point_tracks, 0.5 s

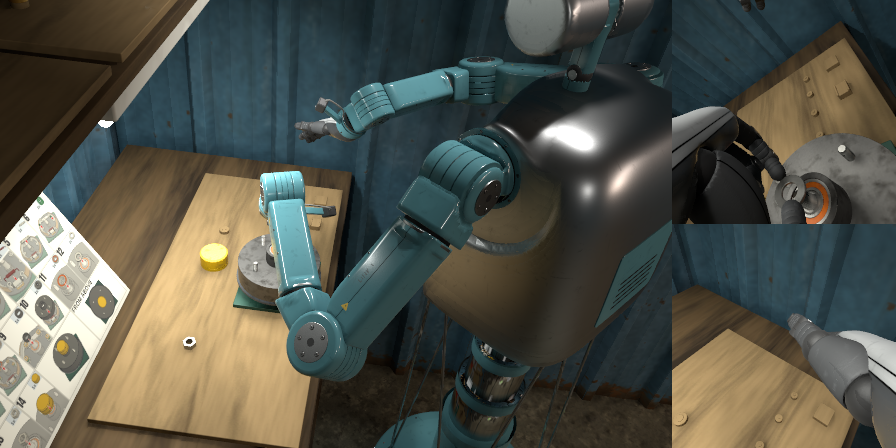R -66 -133 1342, -57 76 33, -13 -47 87, 28, tips 55 104 74, 26 140 101, 4 154 102. L -115 31 1252, -8 78 63, 24 62 -74, 12, tips 17 -27 107, 18 -65 108, 6 -44 64. Base. Camera 962, 7 -77 -63
0: (335.8, 115.1, 1.302)
1: (304.9, 165.2, 1.321)
2: (303.0, 156.4, 1.363)
3: (0.055, 0.104, 0.074)
4: (0.026, 0.140, 0.101)
5: (0.004, 0.154, 0.102)
10: (278.8, 189.7, 1.177)
11: (278.9, 243.7, 1.240)
12: (276.2, 233.3, 1.264)
13: (0.017, -0.027, 0.107)
14: (0.018, -0.065, 0.108)
15: (0.006, -0.044, 0.064)
base: (0.000, 0.000, 0.000)

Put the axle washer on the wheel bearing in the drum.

0: (335.5, 115.2, 1.302)
1: (304.7, 165.3, 1.320)
2: (302.8, 156.5, 1.362)
3: (0.056, 0.104, 0.074)
4: (0.027, 0.142, 0.098)
10: (279.1, 192.3, 1.181)
11: (278.8, 243.8, 1.250)
12: (277.2, 237.3, 1.264)
13: (0.017, -0.029, 0.105)
14: (0.018, -0.060, 0.106)
